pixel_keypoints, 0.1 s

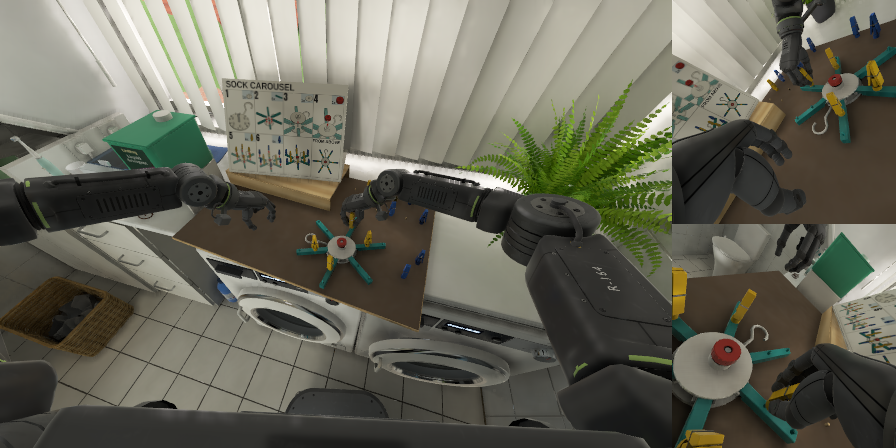R 47 -4 696, -1 65 76, -94 -27 22, 5, tips 13 29 104, 19 48 105, 4 46 105, -9 36 47, -18 35 43. L -201 -5 610, 0 65 76, -73 52 -44, 36, tips 12 -15 104, 20 -63 105, 6 -64 105, -8 -34 55, -18 -33 50. Base. Head 2 49. Camera 584, 0 -65 -76

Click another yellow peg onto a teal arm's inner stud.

R517458518516502516511500514t503521491i498489496m500490495r500499500l500500500 L413445502419503505433489499t500500500m500500500r500500500l500500499 B500500500
